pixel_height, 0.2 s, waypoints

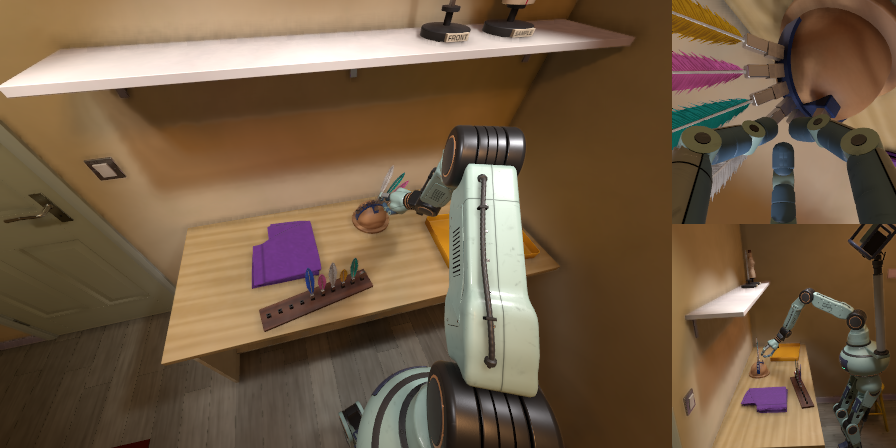R 196 687 717, -37 64 67, -78 18 -60, 12, tips 0 -14 145, 11 7 146, -13 7 146. Base. Camera 834, 0 76 66, 100 0 0

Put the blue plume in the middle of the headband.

R390207150500500500504t500499501i503502501m499501501 B500500500
